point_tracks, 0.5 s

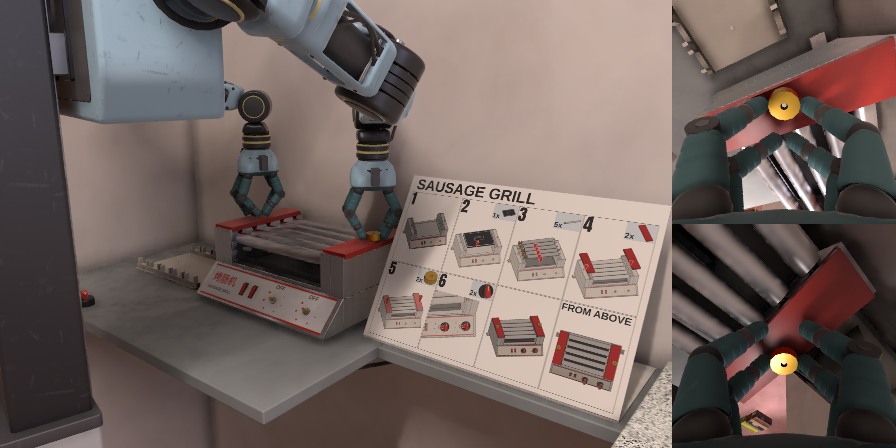R 68 11 1121, 1 97 24, 100 -2 5, 26, tips 19 -21 131, 19 21 131, -19 20 131, -19 -20 131. L -166 -30 1288, 0 97 24, 90 -11 42, 27, tips 19 21 130, 19 -22 131, -19 -9 127, -19 10 127. Base. Camera 445, -1 -97 -24
0: (371.6, 165.2, 1.091)
1: (358.9, 229.1, 1.120)
2: (383.5, 228.5, 1.122)
3: (0.019, -0.021, 0.131)
4: (0.019, 0.021, 0.131)
5: (-0.019, 0.020, 0.131)
6: (-0.019, -0.020, 0.131)
10: (256.1, 153.7, 1.259)
11: (268.2, 208.2, 1.298)
12: (247.5, 210.3, 1.278)
13: (0.019, 0.021, 0.130)
14: (0.019, -0.022, 0.131)
15: (-0.019, -0.009, 0.127)
16: (-0.019, 0.010, 0.127)
base: (0.000, 0.000, 0.000)

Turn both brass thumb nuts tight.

0: (370.8, 153.9, 1.084)
1: (357.7, 218.9, 1.110)
2: (383.5, 216.7, 1.122)
3: (0.019, -0.023, 0.131)
4: (0.019, 0.024, 0.131)
5: (-0.019, 0.019, 0.130)
6: (-0.019, -0.016, 0.129)
10: (262.1, 152.7, 1.276)
11: (264.7, 205.2, 1.328)
12: (262.9, 209.9, 1.283)
14: (0.019, -0.021, 0.130)
15: (-0.019, -0.008, 0.126)
